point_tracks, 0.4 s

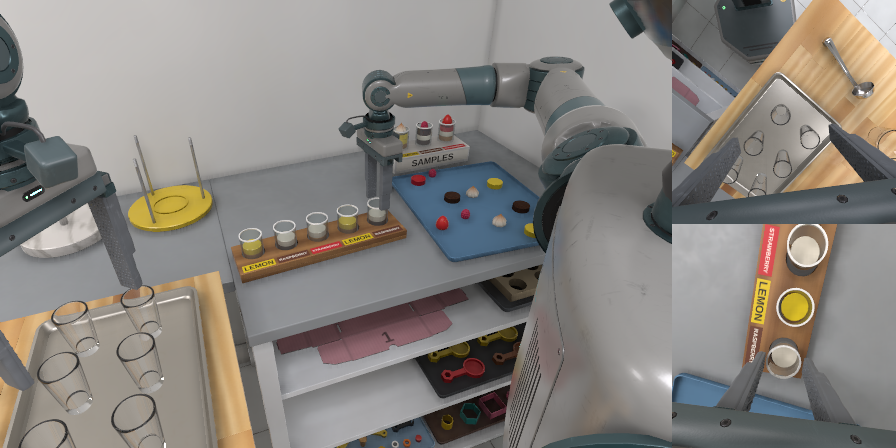R 100 -62 1072, 4 83 56, -41 -49 76, 54. L -258 97 450, 4 83 56, -37 53 -76, 128. Base. Camera 637, -4 -83 -56
0: (377.5, 151.2, 1.005)
1: (384.4, 204.4, 1.043)
2: (369.4, 190.5, 1.100)
10: (27.9, 219.9, 0.383)
11: (9.8, 377.8, 0.393)
12: (130.9, 273.9, 0.506)
base: (0.000, 0.000, 0.000)

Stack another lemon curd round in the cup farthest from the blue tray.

0: (386.8, 140.5, 1.003)
1: (393.4, 194.3, 1.042)
2: (378.0, 180.8, 1.098)
10: (27.8, 220.0, 0.383)
11: (9.8, 377.9, 0.393)
12: (130.9, 273.9, 0.506)
